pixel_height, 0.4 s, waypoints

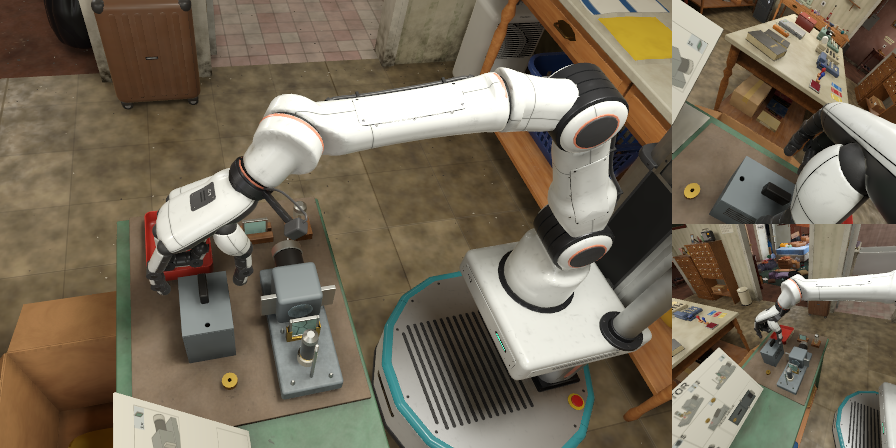R -130 716 432, -1 100 -8, -97 -2 -24, 63, tips 21 9 176, 21 124 178, 9 62 105, -14 57 94, -30 56 84. Base. Camera 893, 9 78 62, 99 -11 0

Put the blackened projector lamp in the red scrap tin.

R211283179499504503482t500513500i500487500m500500500r500500500l500500500 B500500500
